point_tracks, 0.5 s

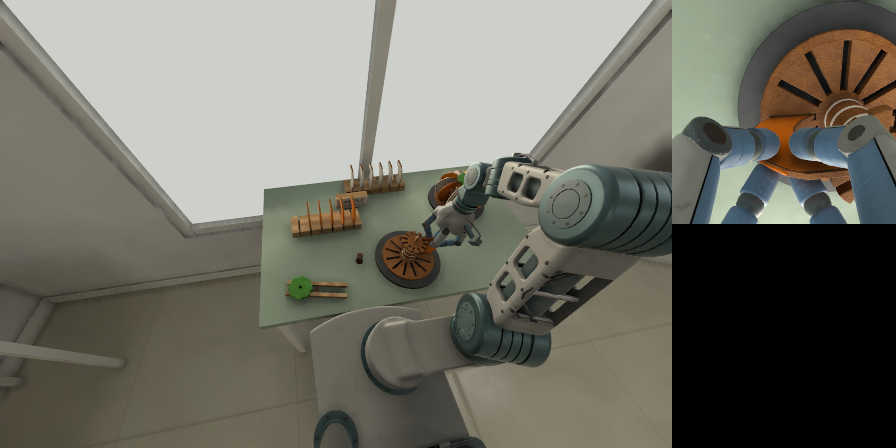R 328 51 736, -10 61 79, -80 -52 30, 17, tips 0 -18 157, 19 0 157, 0 19 157, -19 0 157. Base. Camera 725, 0 -60 -80
0: (454.0, 215.3, 0.641)
1: (440.4, 241.6, 0.730)
2: (429.7, 235.5, 0.741)
3: (0.000, -0.018, 0.157)
4: (0.019, 0.000, 0.157)
5: (0.000, 0.019, 0.157)
6: (-0.019, 0.000, 0.157)
base: (0.000, 0.000, 0.000)

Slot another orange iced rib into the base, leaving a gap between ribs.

0: (457.0, 210.8, 0.625)
1: (444.0, 239.0, 0.712)
2: (430.5, 231.3, 0.726)
3: (0.000, -0.023, 0.157)
4: (0.023, 0.000, 0.157)
5: (0.000, 0.023, 0.157)
6: (-0.023, 0.000, 0.157)
